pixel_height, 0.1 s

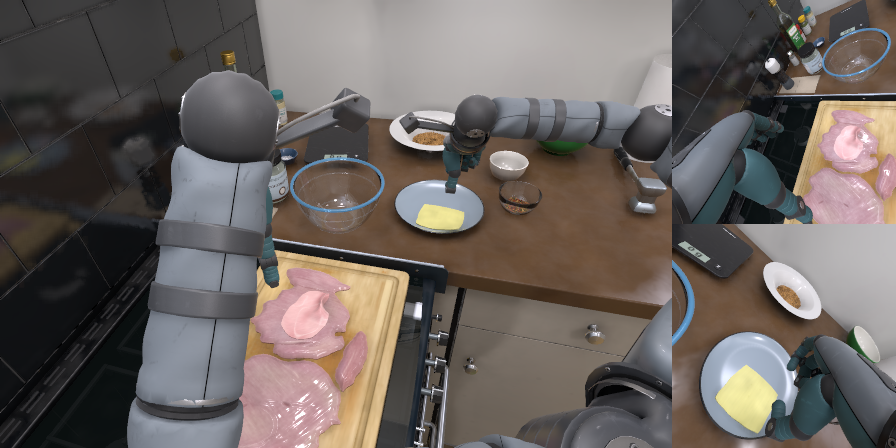R 205 493 708, -1 100 0, 19 0 98, 26, tips 17 18 107, 16 75 108, 6 44 74, -10 40 66, -21 39 60. L -111 315 349, 0 100 0, 49 0 -87, 96, tips 15 12 123, 21 -106 124, 4 -106 125, -13 -107 122, -28 -104 102. Camera 594, -3 64 77, 100 5 0

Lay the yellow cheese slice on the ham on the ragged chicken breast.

R451178098500509499501t500500500i500500500m500500500r500500500l500500500 L251242279500500500500
